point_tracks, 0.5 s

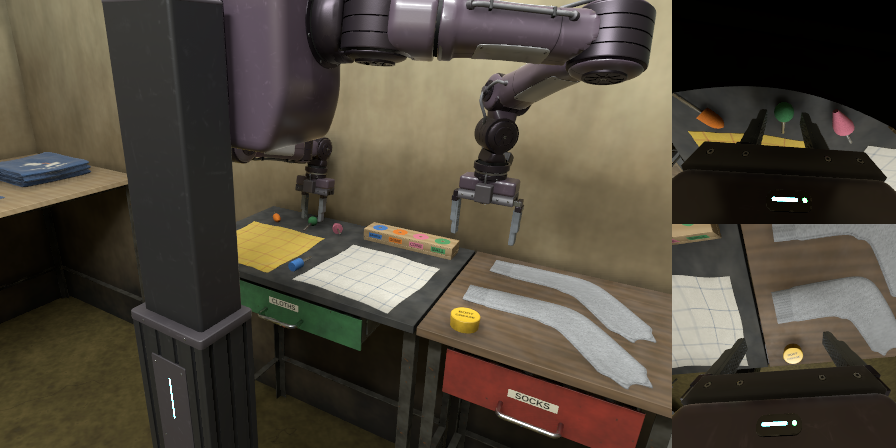R 310 18 997, -2 93 35, 85 20 -49, 110. L -72 -25 1455, -9 97 22, 88 18 -44, 47. Base. Camera 1327, 1 -93 -36
0: (489.2, 176.5, 0.955)
1: (451.9, 225.3, 1.029)
2: (513.5, 238.3, 0.965)
10: (314.9, 176.3, 1.429)
11: (321.1, 216.9, 1.441)
12: (302.3, 213.1, 1.470)
base: (0.000, 0.000, 0.000)

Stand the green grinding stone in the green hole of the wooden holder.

0: (489.1, 176.5, 0.955)
1: (451.8, 225.4, 1.030)
2: (513.4, 238.3, 0.966)
10: (315.1, 181.3, 1.436)
11: (321.4, 221.7, 1.447)
12: (302.6, 217.9, 1.477)
